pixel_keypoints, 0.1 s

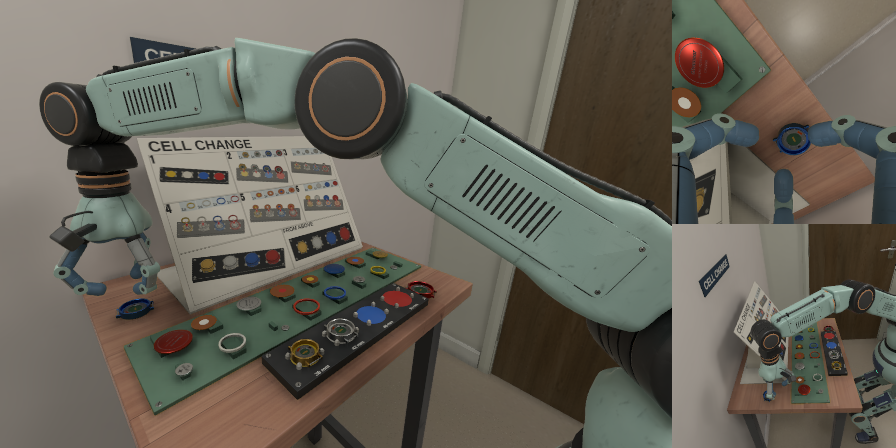R -323 98 475, -3 95 31, -91 -15 38, 47, tips 0 -32 132, 27 16 133, -27 15 132. Base. Camera 1179, 3 -95 -31

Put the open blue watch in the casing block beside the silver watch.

R283501578309610576284597568t500500500i500500500m500500500 B500500500
